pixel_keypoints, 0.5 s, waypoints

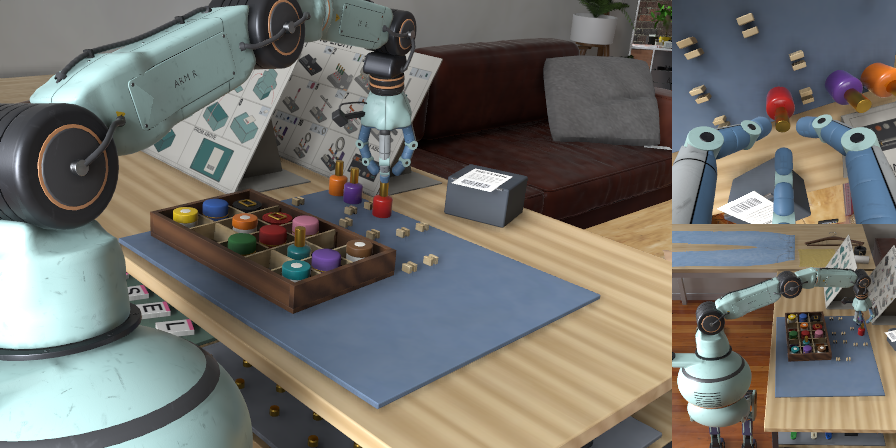R 89 -97 1448, 2 88 48, 10 -48 87, 28, tips 0 -22 147, 19 11 147, -19 11 147. Base. Camera 518, 6 -93 -36

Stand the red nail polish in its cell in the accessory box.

R548332502548433504548418501t500502500i498499500m502499500 B500500500
